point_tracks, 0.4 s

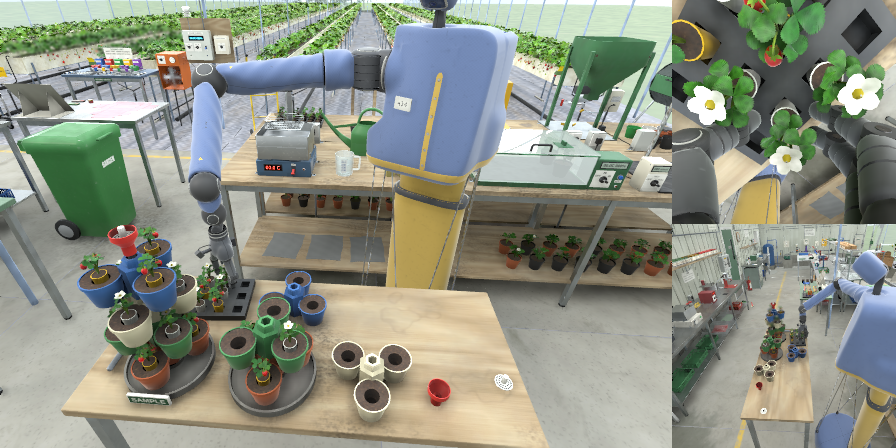R -384 189 1252, -1 84 54, -61 -43 66, 52, tips 0 -38 177, 15 37 179, -15 37 178. Base. Camera 895, 1 -84 -54
0: (220.8, 249.3, 1.186)
1: (230.8, 281.9, 1.228)
2: (222.5, 271.0, 1.275)
3: (0.000, -0.038, 0.177)
4: (0.015, 0.037, 0.179)
5: (-0.015, 0.037, 0.178)
base: (0.000, 0.000, 0.000)

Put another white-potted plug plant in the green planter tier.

0: (220.8, 249.2, 1.186)
1: (230.1, 280.9, 1.231)
2: (223.0, 271.8, 1.271)
3: (0.000, -0.032, 0.177)
4: (0.015, 0.031, 0.179)
5: (-0.015, 0.031, 0.178)
